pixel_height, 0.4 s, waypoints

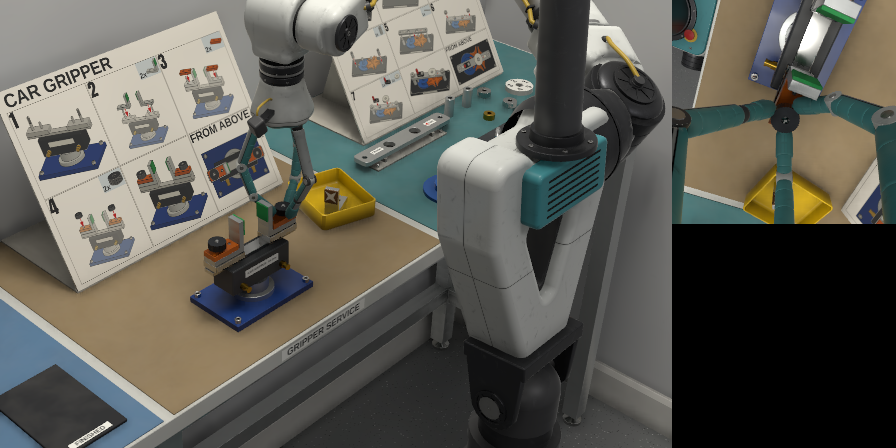R -54 855 1340, 1 100 0, -63 1 78, 19, tips 0 -14 199, 15 6 199, -14 9 199. Camera 976, 1 55 84, 100 -2 0

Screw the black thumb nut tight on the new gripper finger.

R282205123500513500496t500522491i470487487m528483486
